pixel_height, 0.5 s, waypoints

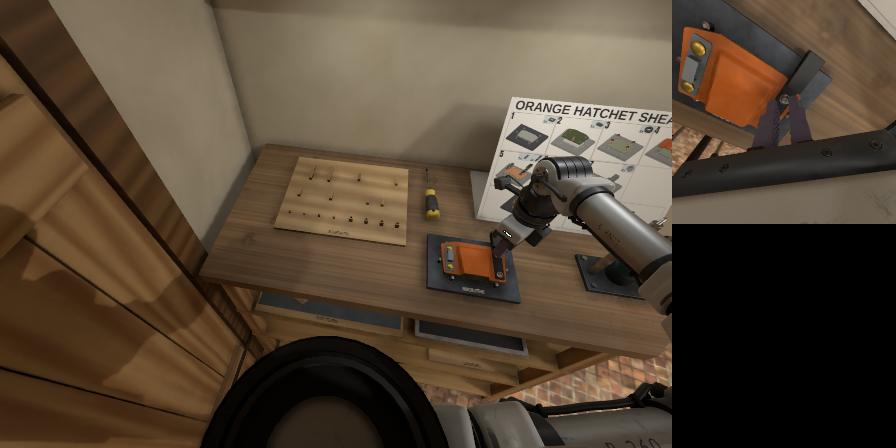R 372 573 367, 1 100 1, 82 -1 57, 13. Base. Camera 637, 0 79 61, 100 0 0

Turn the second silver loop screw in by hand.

R501248064499367499500 B500500500
